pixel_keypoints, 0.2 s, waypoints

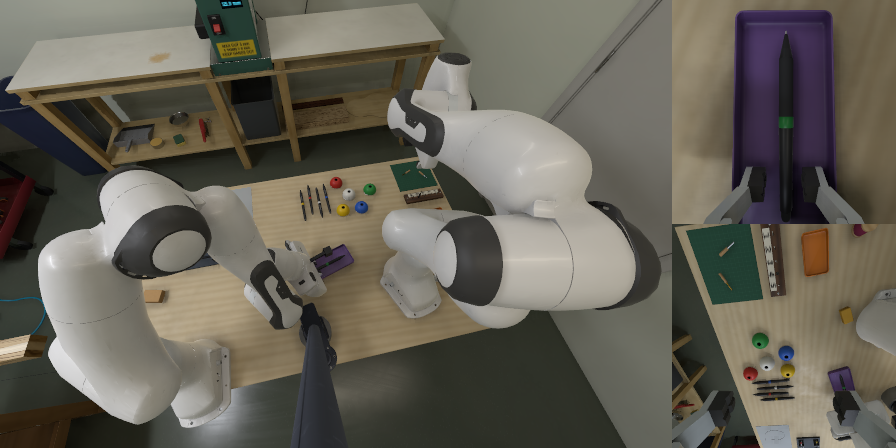R 249 -222 795, -1 47 88, 10 88 -46, 80. L -71 158 907, 41 22 88, 48 77 -41, 28. Camera 1695, 0 -47 -88

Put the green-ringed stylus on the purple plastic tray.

L461561499482574499476557499
